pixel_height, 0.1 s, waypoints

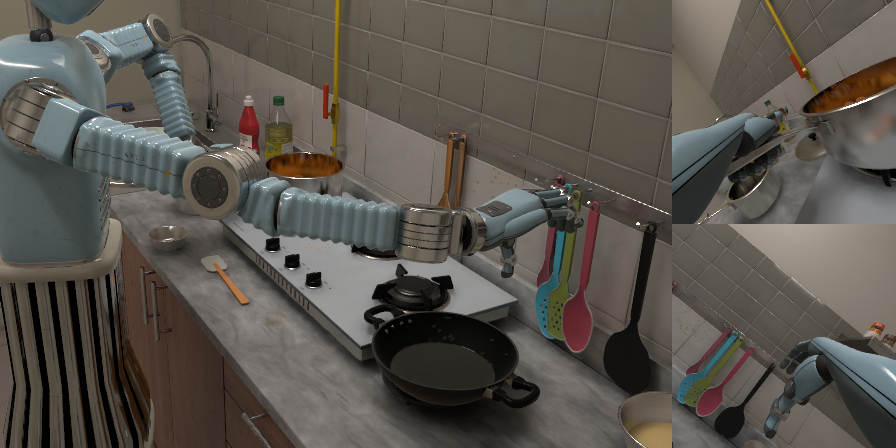R 303 478 1057, 41 87 28, 71 -50 49, 95, tips 16 34 126, 25 145 127, 6 145 127, -11 145 122, -28 148 106. L -236 683 1866, 21 95 23, -21 27 -94, 0, tips 65 -134 67, 23 -78 79, 6 -78 80, -13 -73 75, -30 -69 64. Camera 779, 1 39 92, 100 -3 0

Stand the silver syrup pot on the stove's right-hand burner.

R530244300500500500501t500499500i500502500m500501500r500500500l500500500 L236178098500500498500t497499499i500500498m500500498r500500499l500500500
